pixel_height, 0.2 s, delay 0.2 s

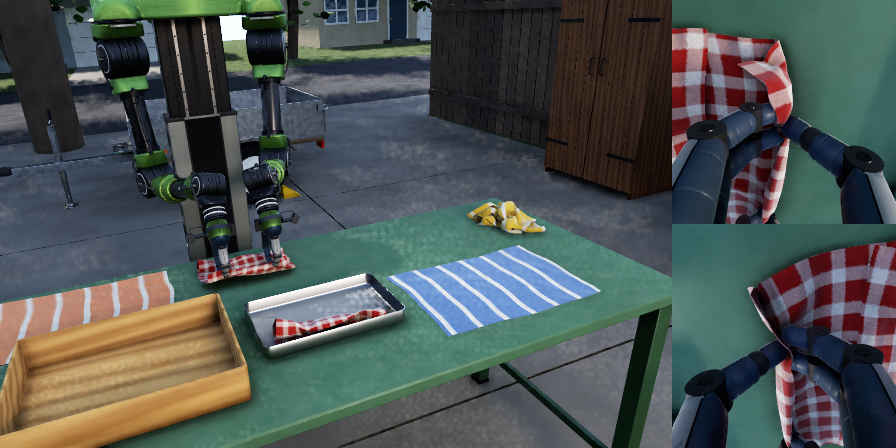R -332 633 1212, 2 100 -4, -35 4 94, 0, tips 0 -5 142, 12 7 145, -12 7 145. L -201 632 1256, 1 100 -3, 38 -3 -92, 0, tips 0 6 142, 12 -6 145, -12 -6 145. Base. Camera 673, -2 39 92, 100 5 0

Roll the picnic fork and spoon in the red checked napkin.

R223267050493500497500t500507497i500494498m500494498 L273257050492500497500t500493497i500507497m500506498 B500500500
